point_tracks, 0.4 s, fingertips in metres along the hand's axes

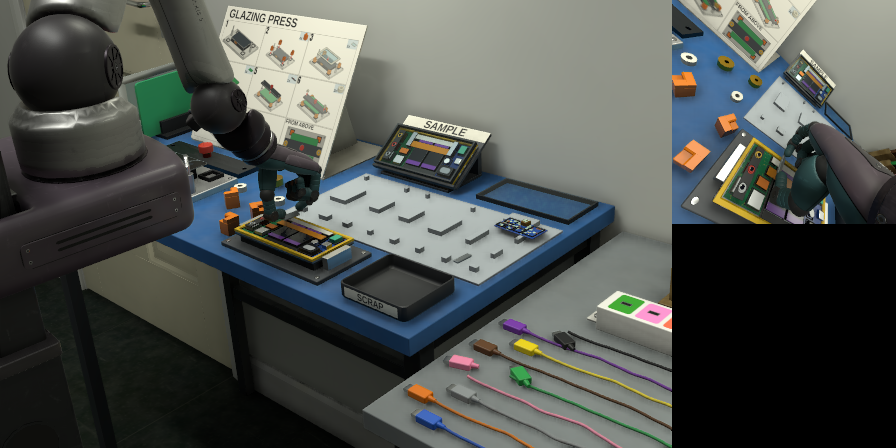R -67 -11 1419, 11 93 36, 72 -33 62, 13, tips 17 27 107, 18 66 108, 6 44 65, -10 42 58, -22 41 52. Base. Camera 617, -8 -90 -42
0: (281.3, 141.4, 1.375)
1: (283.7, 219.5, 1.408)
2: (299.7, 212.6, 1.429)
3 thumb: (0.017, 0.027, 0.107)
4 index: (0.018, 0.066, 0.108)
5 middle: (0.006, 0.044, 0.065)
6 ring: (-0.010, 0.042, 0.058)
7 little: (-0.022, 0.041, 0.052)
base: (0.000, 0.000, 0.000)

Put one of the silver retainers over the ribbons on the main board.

0: (275.4, 144.4, 1.379)
1: (277.6, 221.5, 1.416)
2: (291.4, 215.4, 1.434)
3 thumb: (0.017, 0.029, 0.106)
4 index: (0.018, 0.062, 0.107)
5 middle: (0.006, 0.044, 0.067)
6 ring: (-0.010, 0.042, 0.059)
7 little: (-0.021, 0.040, 0.054)
